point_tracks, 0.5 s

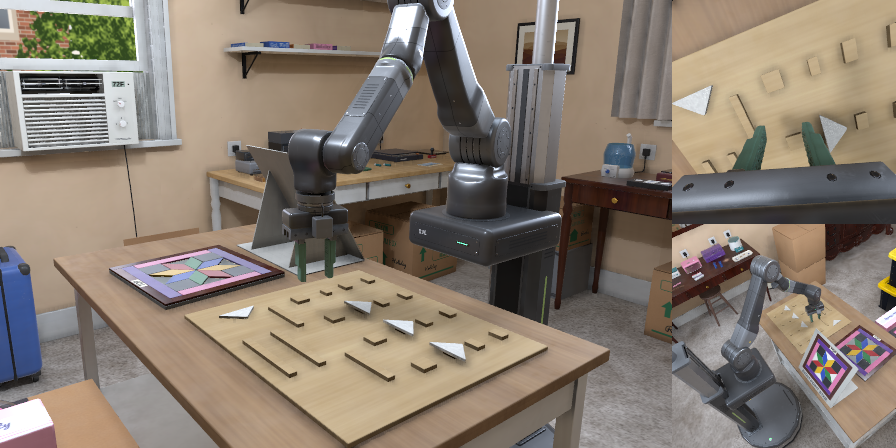R -38 89 1044, -1 97 25, 92 -10 38, 42. Base. Camera 428, 0 -97 -25
0: (314.3, 208.1, 1.014)
1: (298.6, 273.7, 1.032)
2: (330.1, 269.3, 1.056)
base: (0.000, 0.000, 0.000)

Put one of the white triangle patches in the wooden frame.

0: (374.3, 222.1, 0.961)
1: (358.5, 292.1, 0.974)
2: (387.4, 285.2, 1.007)
